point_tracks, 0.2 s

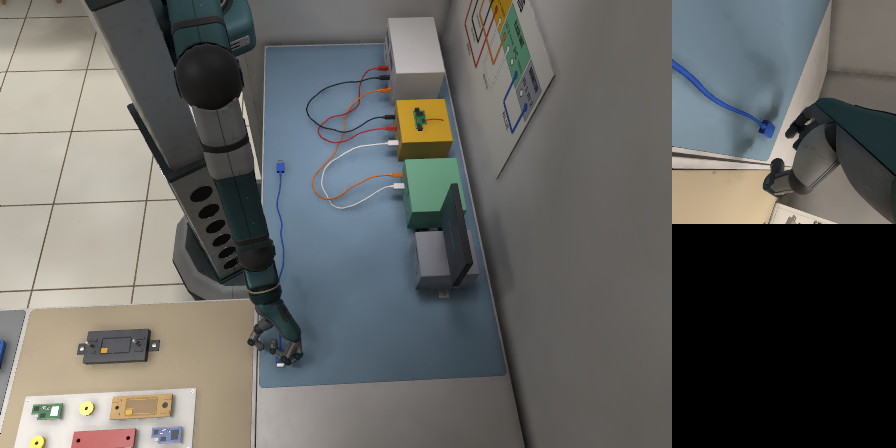R -140 280 1030, -42 85 31, 88 47 -10, 22, tips 17 21 107, 16 73 108, 6 44 74. Base. Camera 1076, 1 -47 -88
0: (290.3, 310.9, 0.992)
1: (259.4, 351.7, 1.032)
2: (276.8, 361.7, 1.028)
3: (0.017, 0.021, 0.107)
4: (0.016, 0.073, 0.108)
5: (0.006, 0.044, 0.074)
base: (0.000, 0.000, 0.000)

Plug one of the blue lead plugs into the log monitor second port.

0: (290.3, 310.4, 0.994)
1: (259.3, 351.3, 1.033)
2: (276.8, 361.3, 1.028)
5: (0.006, 0.044, 0.073)
